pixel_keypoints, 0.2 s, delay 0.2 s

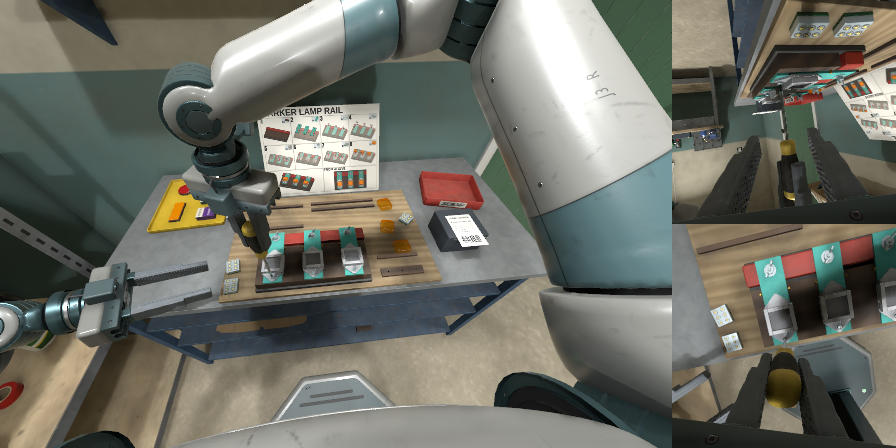R -159 35 450, -3 65 76, 97 21 -14, 29. L -271 114 457, 86 -15 48, -45 -67 59, 54. Base. Camera 575, 0 -66 -75

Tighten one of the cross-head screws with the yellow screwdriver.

R402462504412520507429531500 L290609500 B500500500
